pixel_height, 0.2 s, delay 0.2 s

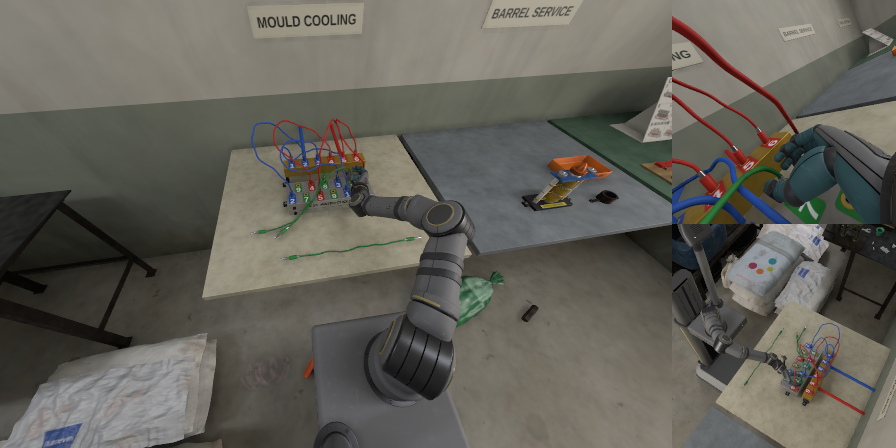R 61 573 727, -57 21 80, 81 0 58, 23, tips 12 21 104, 20 57 105, 6 56 105. Base. Head -9 52. Camera 677, 0 78 62, 100 0 0

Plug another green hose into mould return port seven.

R353175110500500500498t500501500i500499500m500501500 B500500500
